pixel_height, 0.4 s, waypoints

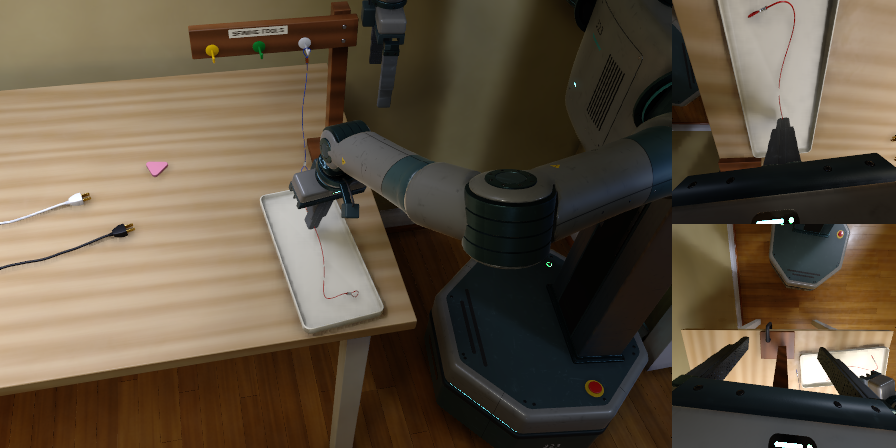R 122 760 1055, 0 100 0, 7 0 -100, 128. L 0 932 833, -20 95 23, -89 -8 -44, 0. Camera 987, 4 75 66, 100 -5 0

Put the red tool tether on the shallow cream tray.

R379078227500500500500 L309226021486498493500
